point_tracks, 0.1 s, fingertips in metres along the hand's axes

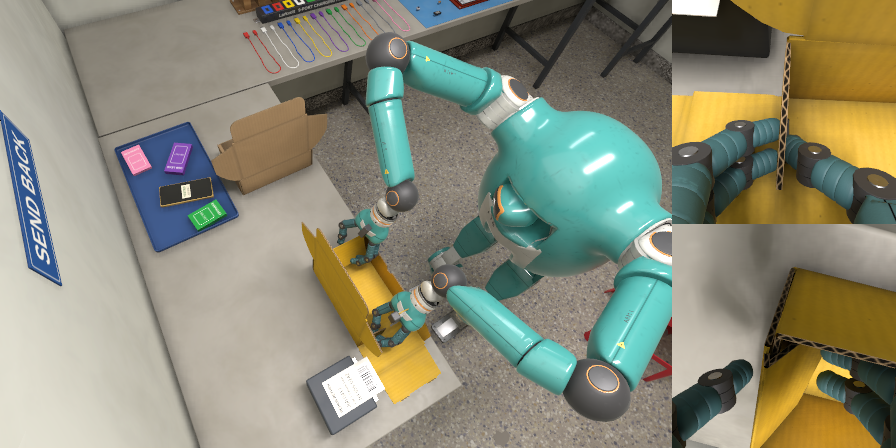R 35 66 999, -47 54 70, 65 74 -14, 44, tips 0 -30 145, 12 32 146, -12 30 146. L 96 267 922, -61 62 50, -49 -78 39, 0, tips 0 5 143, 12 -9 146, -12 -9 145. Base. Camera 956, 5 -48 -88
0: (372.9, 223.1, 0.915)
1: (340.4, 238.9, 1.003)
2: (356.4, 257.2, 0.994)
3 thumb: (0.000, -0.030, 0.145)
4 index: (0.012, 0.032, 0.146)
5 middle: (-0.012, 0.030, 0.146)
10: (409.7, 307.9, 0.862)
11: (372.7, 329.5, 0.926)
12: (377.0, 336.9, 0.918)
13 thumb: (0.000, 0.005, 0.143)
14 index: (0.012, -0.009, 0.146)
15 middle: (-0.012, -0.009, 0.145)
base: (0.000, 0.000, 0.000)

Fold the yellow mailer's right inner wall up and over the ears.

0: (373.8, 222.1, 0.925)
1: (340.2, 240.2, 1.006)
2: (353.7, 258.3, 0.991)
3 thumb: (0.000, -0.028, 0.145)
4 index: (0.012, 0.027, 0.146)
5 middle: (-0.012, 0.028, 0.146)
10: (408.0, 311.3, 0.877)
11: (372.5, 332.2, 0.943)
12: (376.9, 339.6, 0.935)
13 thumb: (0.000, -0.017, 0.131)
14 index: (0.012, 0.012, 0.136)
15 middle: (-0.012, 0.011, 0.137)
